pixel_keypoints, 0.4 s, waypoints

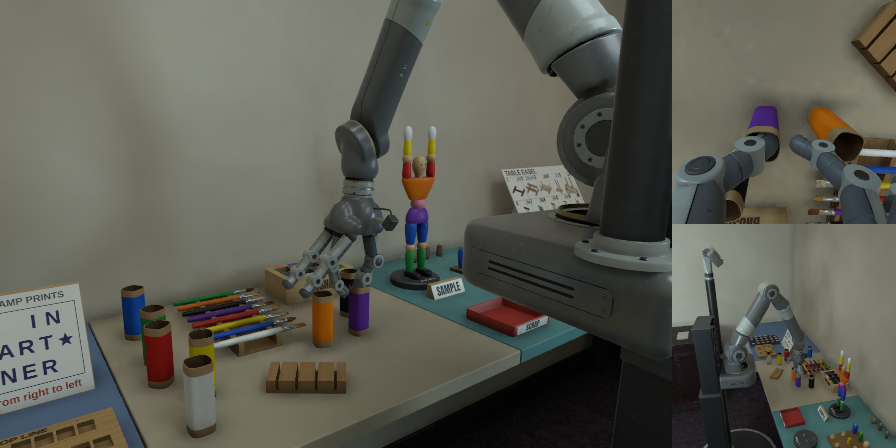R 29 119 922, -7 99 15, -80 3 -60, 11, tips 0 -18 176, 30 124 157, 0 16 178, -30 123 159. Base. Camera 403, 0 -98 -20

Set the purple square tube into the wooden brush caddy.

R518499500518588497509590503t500504500i500500500m500495500r500502498 B500500500
